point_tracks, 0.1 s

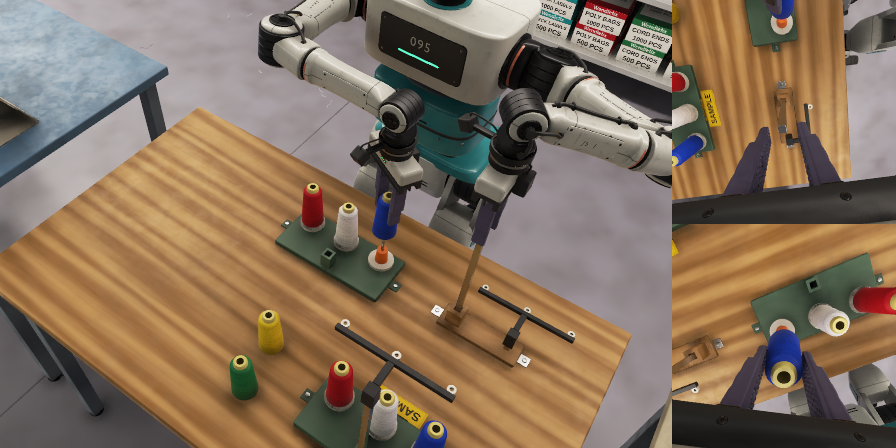R 105 -29 1269, -3 64 77, -42 -71 57, 45. L 264 10 1099, -3 65 76, 57 -61 54, 36. Base. Camera 1144, 3 -64 -76
0: (392.5, 167.0, 1.176)
1: (393.8, 219.8, 1.250)
2: (379.1, 197.8, 1.287)
10: (500.4, 180.9, 1.007)
11: (491.4, 218.7, 1.114)
12: (477.3, 238.4, 1.083)
base: (0.000, 0.000, 0.000)

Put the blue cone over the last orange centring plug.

0: (392.4, 170.9, 1.183)
1: (392.1, 220.7, 1.261)
2: (381.0, 204.3, 1.289)
10: (500.3, 180.7, 1.007)
11: (491.2, 218.5, 1.114)
12: (477.1, 238.1, 1.084)
